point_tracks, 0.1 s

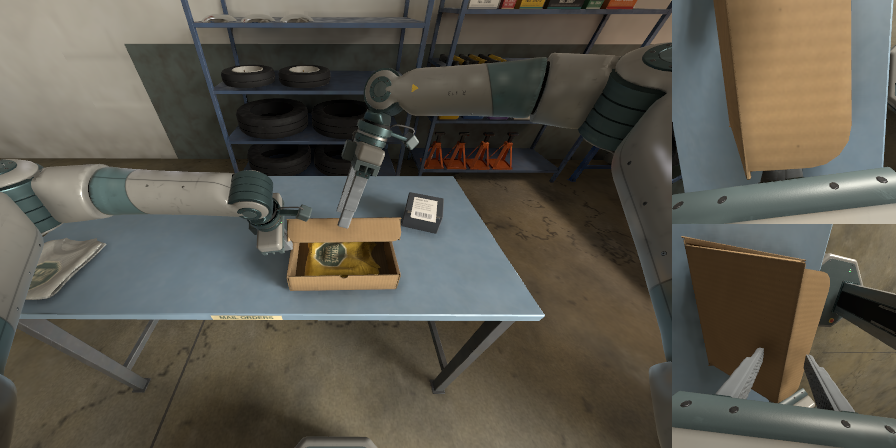R 17 -22 566, -30 86 42, 2 45 -89, 68. L -133 58 669, 7 42 90, 9 90 -43, 0. Base. Head 0 42. Camera 581, 0 -74 -67
0: (360.4, 163.6, 0.516)
1: (341.5, 206.1, 0.606)
2: (343.5, 221.9, 0.527)
10: (273.4, 226.3, 0.560)
11: (286.4, 247.8, 0.665)
12: (286.3, 240.9, 0.673)
base: (0.000, 0.000, 0.000)
head: (0.001, 0.733)

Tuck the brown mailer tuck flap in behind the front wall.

0: (356.7, 168.5, 0.529)
1: (338.7, 209.4, 0.619)
2: (340.3, 225.3, 0.540)
10: (273.5, 226.4, 0.561)
11: (286.4, 247.9, 0.665)
12: (286.3, 241.0, 0.674)
